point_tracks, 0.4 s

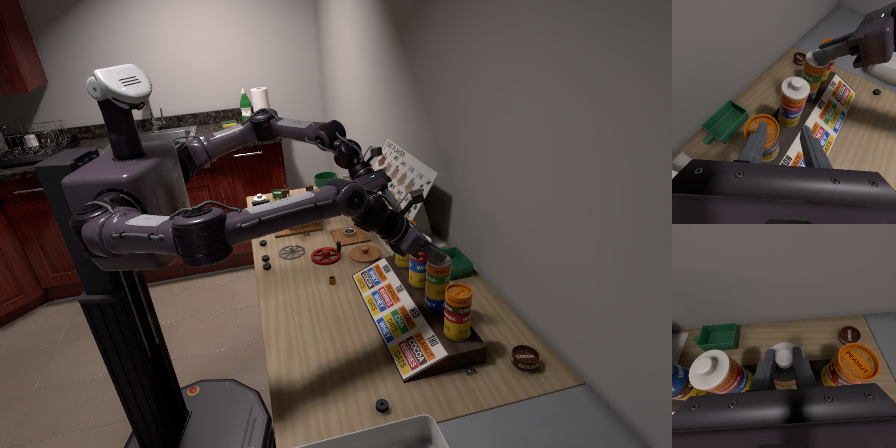R 237 69 999, 79 44 42, 23 43 -88, 22. L 151 -34 1171, 57 79 -22, -73 36 -58, 42. Base. Camera 735, -7 -89 -45
0: (398.9, 230.1, 0.949)
1: (432.5, 248.2, 1.018)
2: (440.3, 256.9, 0.981)
10: (364.6, 176.9, 1.198)
11: (382.6, 214.6, 1.153)
12: (397.4, 206.9, 1.189)
base: (0.000, 0.000, 0.000)

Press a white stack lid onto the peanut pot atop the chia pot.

0: (398.3, 233.9, 0.952)
1: (432.7, 252.6, 1.017)
2: (438.7, 259.5, 0.989)
10: (364.4, 176.8, 1.198)
11: (382.4, 214.4, 1.153)
12: (397.2, 206.7, 1.189)
